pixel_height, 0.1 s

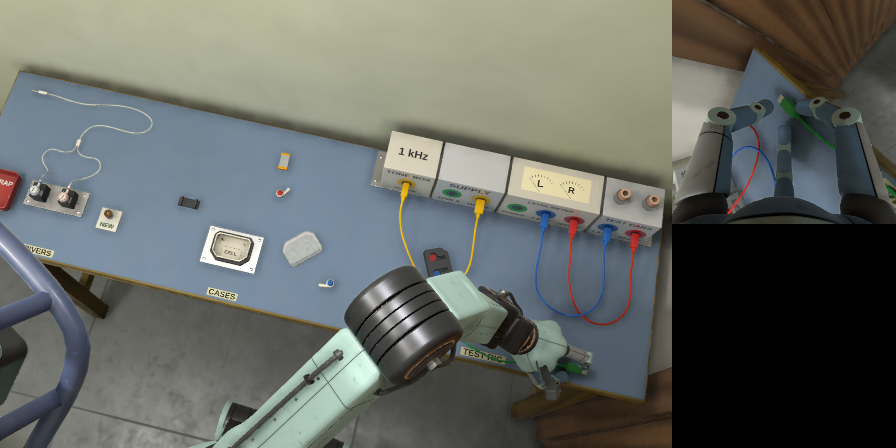R 411 1292 199, 69 70 -17, -68 71 16, 31, tips 0 -22 147, 21 12 146, -21 12 146. Base. Camera 1323, 1 94 33, 100 -1 0

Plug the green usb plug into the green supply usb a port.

R572364022501500500491t500505500i496498500m504497500 B500500500
